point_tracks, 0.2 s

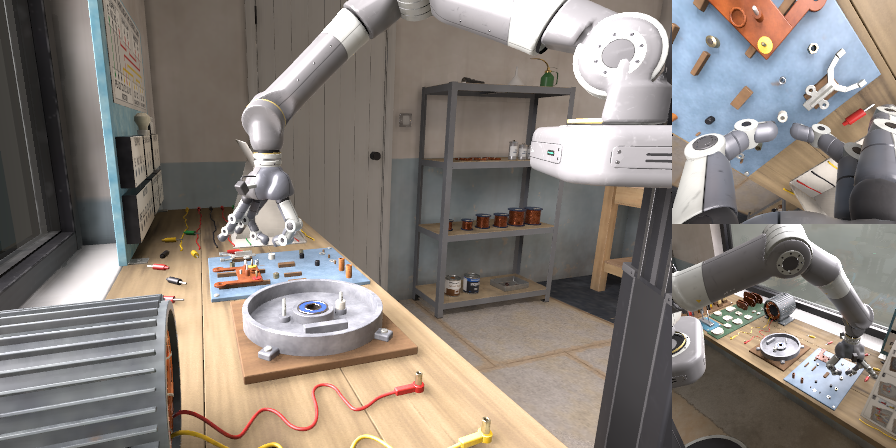R -148 44 936, 0 98 22, -86 -11 49, 14, tips 0 -20 158, 30 120 162, 0 18 160, -30 125 157. Base. Camera 286, 0 -98 -22
0: (268.0, 189.8, 0.910)
1: (276.0, 243.3, 0.928)
2: (264.0, 241.4, 0.944)
3: (0.000, -0.020, 0.158)
4: (0.030, 0.120, 0.162)
5: (0.000, 0.018, 0.160)
6: (-0.030, 0.125, 0.157)
base: (0.000, 0.000, 0.000)

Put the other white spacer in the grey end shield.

0: (268.0, 190.3, 0.908)
1: (276.1, 243.9, 0.926)
2: (264.0, 241.8, 0.943)
3: (0.000, -0.021, 0.158)
4: (0.030, 0.123, 0.158)
